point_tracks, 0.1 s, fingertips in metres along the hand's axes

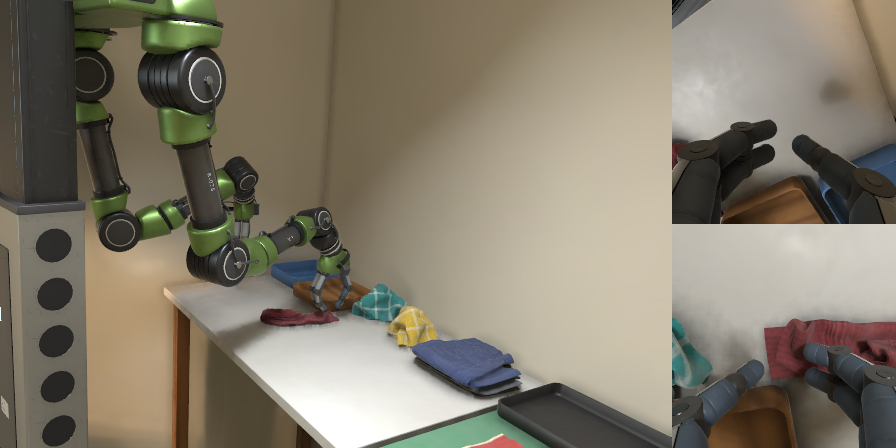R -15 214 1619, -9 98 18, -87 1 -49, 33, tips 0 -25 145, 12 25 147, -12 25 146. L -269 70 1745, -7 98 20, 4 -20 98, 13, tips 0 16 145, 12 -15 147, -12 -14 147. Base. Camera 1376, 6 -98 -20
0: (333.2, 259.5, 1.597)
1: (337.9, 302.1, 1.632)
2: (320.5, 303.6, 1.606)
3 thumb: (0.000, -0.025, 0.145)
4 index: (0.012, 0.025, 0.147)
5 middle: (-0.012, 0.025, 0.146)
10: (243.4, 206.3, 1.721)
11: (243.0, 245.8, 1.761)
12: (240.8, 248.6, 1.729)
13 thumb: (0.000, 0.016, 0.145)
14 index: (0.012, -0.015, 0.147)
15 middle: (-0.012, -0.014, 0.147)
base: (0.000, 0.000, 0.000)

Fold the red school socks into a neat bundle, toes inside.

0: (333.0, 260.6, 1.597)
1: (337.6, 303.2, 1.632)
2: (320.4, 304.8, 1.607)
3 thumb: (0.000, -0.026, 0.145)
10: (243.4, 206.3, 1.721)
11: (243.0, 245.8, 1.761)
12: (240.9, 248.6, 1.729)
14 index: (0.012, -0.014, 0.147)
